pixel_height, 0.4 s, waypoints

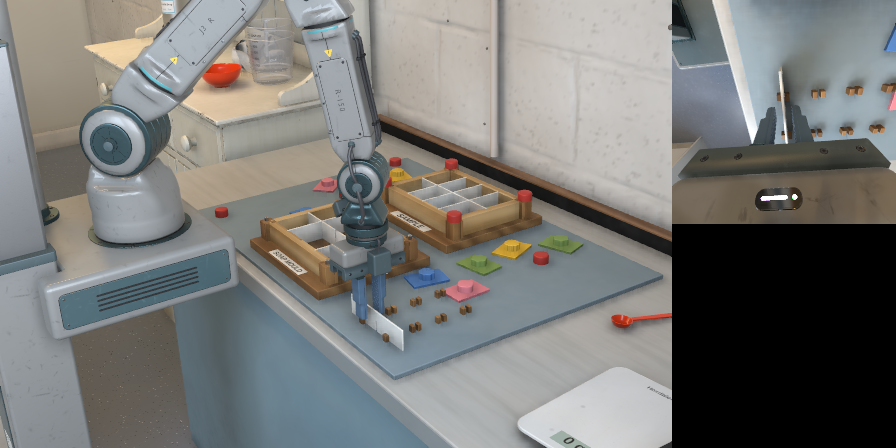R 17 700 1288, 0 100 0, 86 0 51, 21. Base. Camera 742, -2 39 92, 100 5 0

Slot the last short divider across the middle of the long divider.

R369311034500500500500 B500500500
